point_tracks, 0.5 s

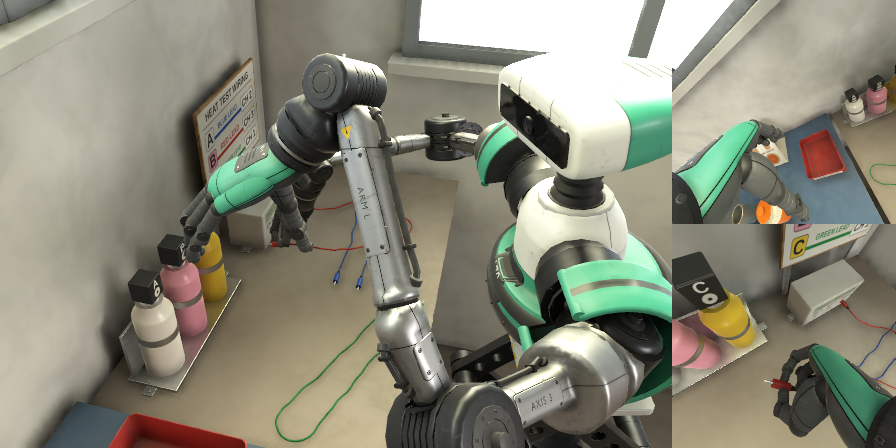R -123 54 1307, -18 98 9, -30 -14 94, 1, tips 17 35 106, 22 56 108, 6 45 63, -10 43 56, -22 42 51. L -94 19 672, 0 80 60, 100 3 -4, 96, tips 15 12 123, 21 -106 124, 4 -106 125, -13 -107 122, -28 -104 102. Base. Camera 989, 0 -80 -60
0: (288.6, 193.8, 1.296)
1: (279.9, 248.6, 1.297)
2: (277.9, 246.9, 1.316)
3: (0.017, 0.035, 0.106)
4: (0.022, 0.056, 0.108)
5: (0.006, 0.045, 0.063)
6: (-0.010, 0.043, 0.056)
7: (-0.022, 0.042, 0.051)
10: (240.8, 146.9, 0.600)
11: (302.8, 241.8, 0.670)
12: (200.4, 238.8, 0.675)
13: (0.015, 0.012, 0.123)
14: (0.021, -0.106, 0.124)
15: (0.004, -0.106, 0.125)
16: (-0.013, -0.107, 0.122)
17: (-0.028, -0.104, 0.102)
base: (0.000, 0.000, 0.000)

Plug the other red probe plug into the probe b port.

0: (261.8, 207.8, 1.215)
1: (239.9, 263.2, 1.194)
2: (242.2, 263.8, 1.213)
3: (0.019, 0.043, 0.102)
4: (0.021, 0.047, 0.103)
5: (0.006, 0.044, 0.063)
6: (-0.010, 0.042, 0.056)
7: (-0.021, 0.041, 0.052)
10: (240.5, 147.0, 0.600)
11: (302.6, 241.9, 0.669)
12: (200.2, 238.9, 0.675)
